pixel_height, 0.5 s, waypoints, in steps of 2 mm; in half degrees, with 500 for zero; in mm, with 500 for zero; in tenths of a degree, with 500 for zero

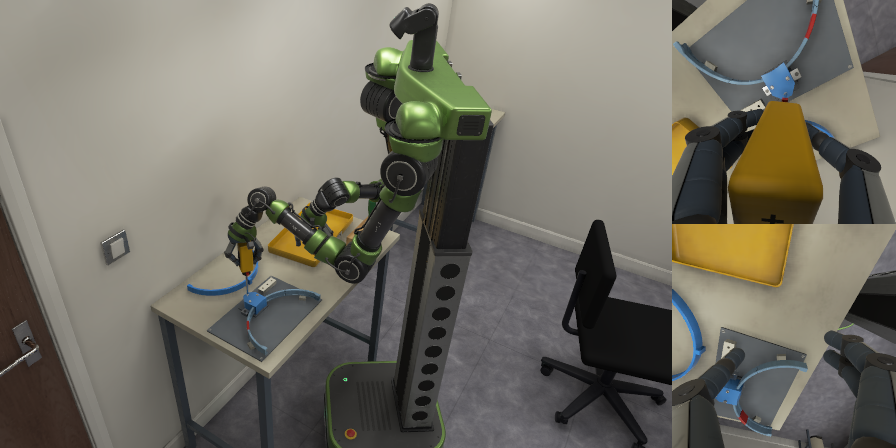R -37 1117 1497, 0 100 0, 99 0 -12, 87, tips 0 -53 146, 12 52 146, -12 52 146. L -255 1080 1348, 1 100 3, -92 2 -39, 35, tips 0 24 143, 12 -28 146, -12 -28 146. Base. Camera 2132, 2 57 82, 100 -4 0

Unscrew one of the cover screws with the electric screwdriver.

R312243507500500500500t500500501i500500500m500500500 L244257533500500499486t500462480i500533487m500534487 B501500500
